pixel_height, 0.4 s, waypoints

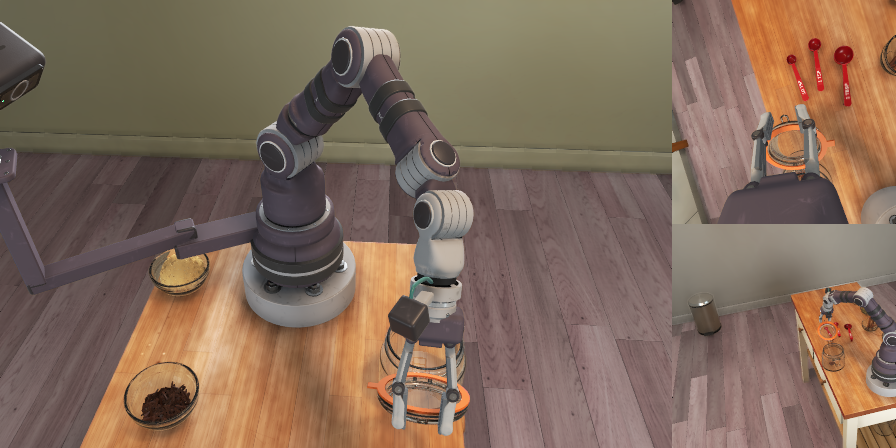R 74 487 324, -8 88 -47, -99 0 16, 30. Camera 647, -1 62 78, 100 2 0

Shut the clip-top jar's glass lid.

R422413160499500500479
